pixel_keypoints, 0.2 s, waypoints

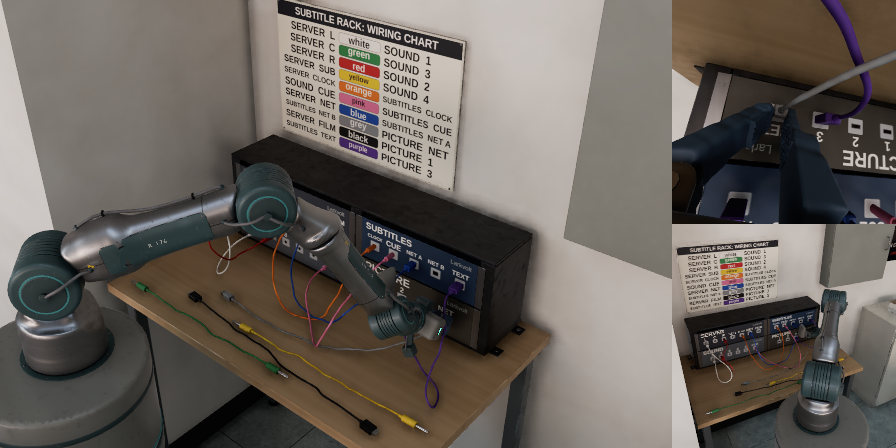R 232 214 1766, 49 11 87, -77 -41 48, 15. Base. Camera 1170, -1 -85 -52

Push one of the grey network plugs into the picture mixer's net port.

R579636505605641505596632503 B500500500
